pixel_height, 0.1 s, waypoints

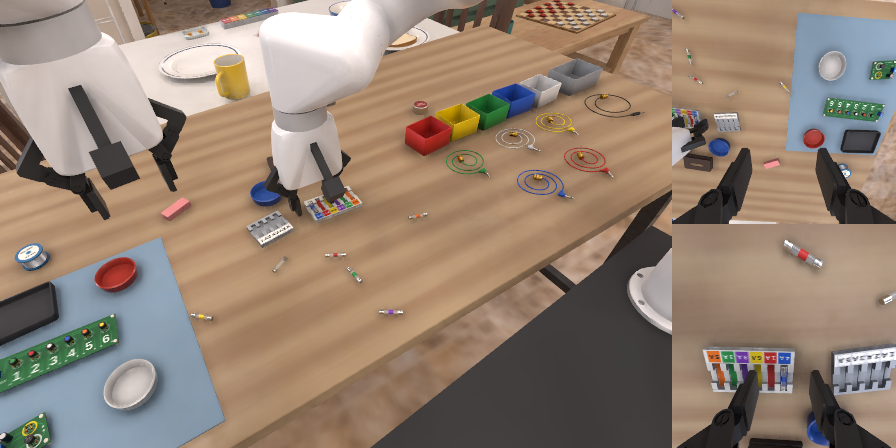R -65 442 502, 0 100 0, -89 0 -46, 53. L -238 264 330, 0 100 0, -83 0 -56, 66. Camera 476, -4 71 70, 100 5 0

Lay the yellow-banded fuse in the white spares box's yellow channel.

R321172074500502501513 L131184211
